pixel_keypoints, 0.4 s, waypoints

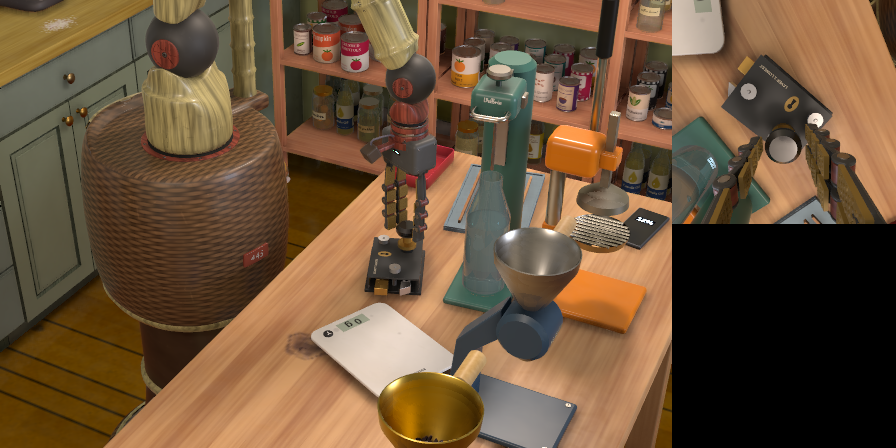R 126 -2 1925, 1 85 53, -58 -42 70, 50. Camera 1116, -1 -85 -53

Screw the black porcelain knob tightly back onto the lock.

R571409500590498513550498488
